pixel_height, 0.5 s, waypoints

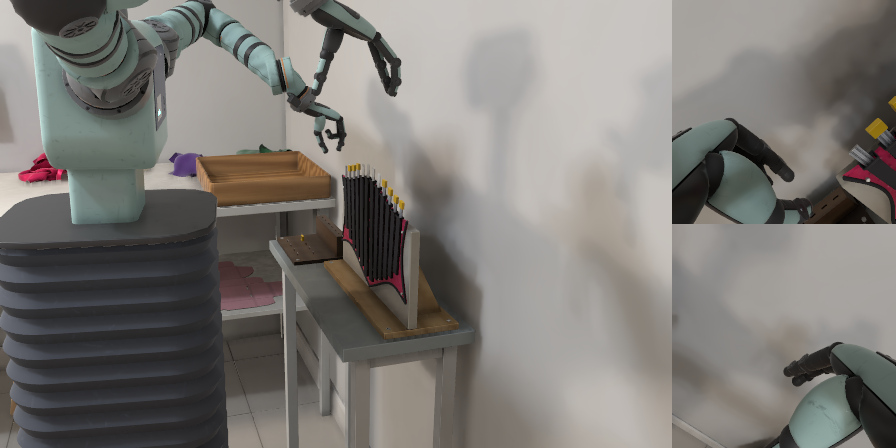R 23 98 928, 0 100 0, 99 0 14, 81, tips 13 -10 103, 18 89 104, 3 90 105. L -9 306 1599, 10 99 -3, -94 9 -34, 10, tips 13 -23 104, 13 -55 105, 6 -36 62. Base. Camera 581, 0 29 96, 100 0 0

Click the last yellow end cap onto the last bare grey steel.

R353087483500500500500t500500500 L309153241504500502499t500500500i500501500m500500500 B500500500
